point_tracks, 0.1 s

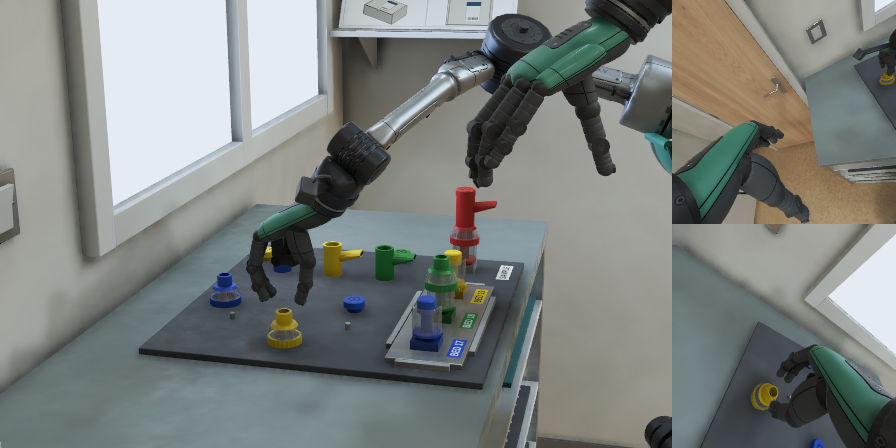R -70 90 1388, 1 96 29, -89 -12 44, 34, tips 15 22 125, 24 72 126, 6 71 125, -10 40 66, -21 39 59. L 187 -52 949, 2 96 28, 99 -5 10, 96, tips 15 12 123, 21 -106 124, 4 -106 125, -13 -107 122, -28 -104 102. Base. Camera 553, -2 -96 -28
0: (280.2, 203.9, 1.353)
1: (300.3, 294.1, 1.376)
2: (264.9, 287.9, 1.400)
3: (0.015, 0.022, 0.125)
4: (0.024, 0.072, 0.126)
5: (0.006, 0.071, 0.125)
6: (-0.010, 0.040, 0.066)
7: (-0.021, 0.039, 0.059)
10: (545.6, 31.4, 0.915)
11: (603.3, 162.1, 0.954)
12: (478.7, 168.3, 0.943)
13: (0.015, 0.012, 0.123)
14: (0.021, -0.106, 0.124)
15: (0.004, -0.106, 0.125)
16: (-0.013, -0.107, 0.122)
17: (-0.028, -0.104, 0.102)
base: (0.000, 0.000, 0.000)

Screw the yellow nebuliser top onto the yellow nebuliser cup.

0: (280.9, 208.9, 1.354)
1: (300.9, 298.9, 1.377)
2: (265.8, 292.7, 1.401)
3: (0.015, 0.021, 0.124)
4: (0.023, 0.071, 0.125)
6: (-0.010, 0.040, 0.065)
10: (545.7, 31.4, 0.915)
11: (603.4, 162.0, 0.954)
12: (478.8, 168.2, 0.943)
